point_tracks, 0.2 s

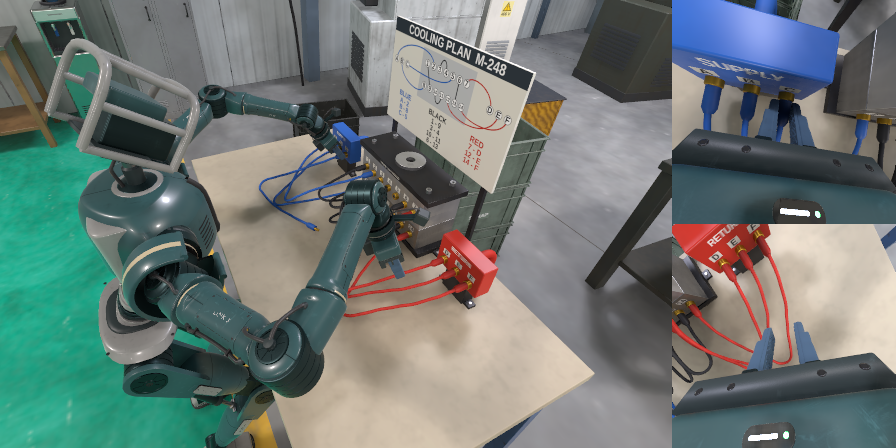R 131 90 798, 38 66 65, 11 66 -74, 28. L 15 -250 1339, 51 45 73, 42 61 -67, 16. Base. Camera 808, 1 -75 -67
0: (379.2, 228.6, 0.720)
1: (393.4, 257.0, 0.816)
2: (398.7, 273.8, 0.780)
10: (321.3, 132.6, 1.250)
11: (341.5, 155.9, 1.326)
12: (337.1, 151.0, 1.351)
base: (0.000, 0.000, 0.000)

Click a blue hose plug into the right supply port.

0: (379.2, 228.7, 0.720)
1: (393.3, 257.0, 0.816)
2: (398.6, 273.8, 0.780)
10: (320.9, 132.6, 1.250)
11: (341.9, 156.7, 1.322)
12: (336.1, 150.2, 1.355)
